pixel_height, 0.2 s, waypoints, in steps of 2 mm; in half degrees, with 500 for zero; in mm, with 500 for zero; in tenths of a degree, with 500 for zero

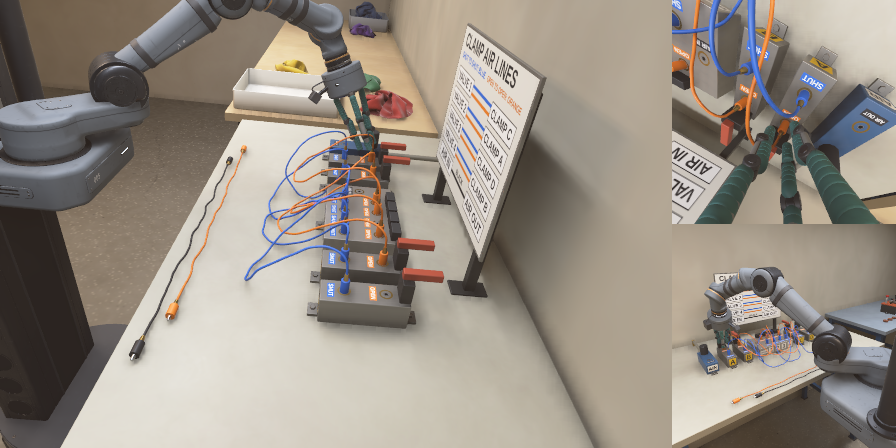R 122 446 1081, 44 89 -14, -83 46 33, 28. Base. Camera 1362, 5 54 84, 100 -10 0

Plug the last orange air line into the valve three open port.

R355117489518518513500 B500500500
